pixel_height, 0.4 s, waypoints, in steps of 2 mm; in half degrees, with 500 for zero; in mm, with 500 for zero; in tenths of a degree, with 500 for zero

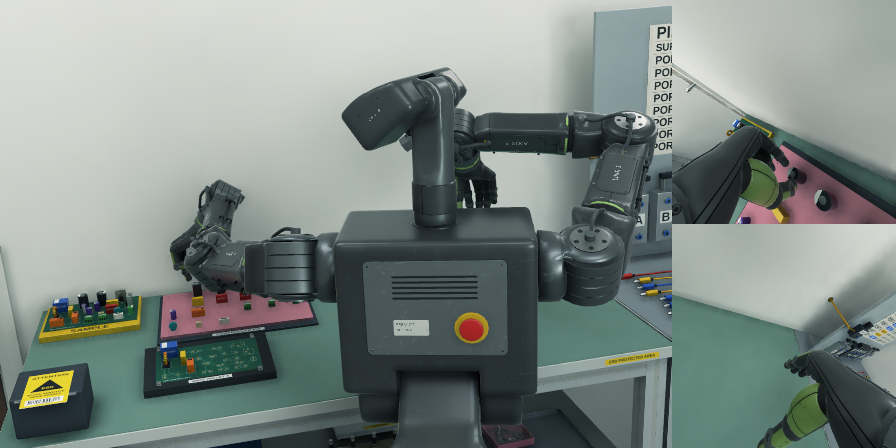R 226 506 1597, 0 100 0, 40 0 92, 96, tips 15 -12 123, 21 106 124, 4 106 125, -13 107 122, -28 104 102. L -373 678 1817, 0 100 -1, 94 -1 -34, 9, tips 15 -30 124, 15 -64 126, 6 -44 74, -10 -40 66, -21 -39 60. Base. Camera 1559, -2 30 95, 100 7 0

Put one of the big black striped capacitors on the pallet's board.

R465215527 L195282431500500500509t500506500i500494500m500500500r500499500l500500500 B500500500
